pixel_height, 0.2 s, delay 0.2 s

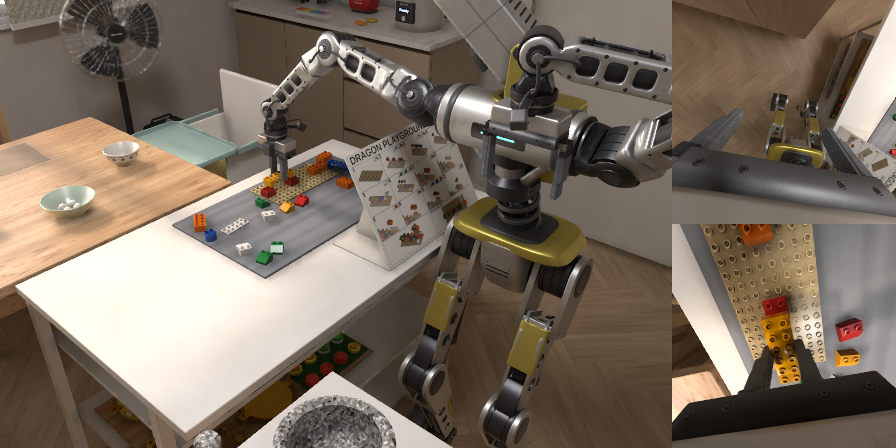R -181 859 1701, 0 100 0, 74 0 -67, 30. L 291 478 920, 0 100 0, -75 0 66, 110. Base. Camera 924, -1 52 85, 100 1 0

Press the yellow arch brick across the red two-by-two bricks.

R279175061500500499470 L520178446 B500500500
